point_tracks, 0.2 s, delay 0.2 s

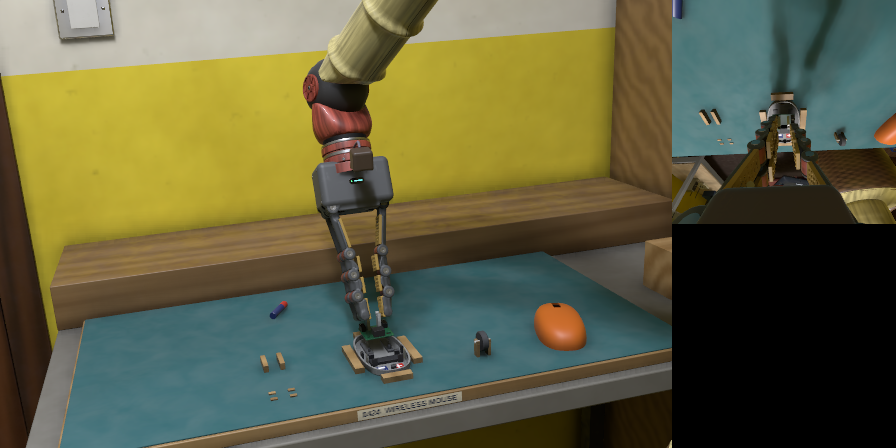R 44 98 919, 16 98 -13, 97 -13 21, 18. Camera 429, -7 -96 -28
0: (355.1, 207.2, 0.934)
1: (356.2, 304.1, 0.915)
2: (385.3, 299.5, 0.923)

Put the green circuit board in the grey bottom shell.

0: (356.2, 214.9, 0.933)
1: (358.7, 311.8, 0.914)
2: (384.1, 307.8, 0.921)
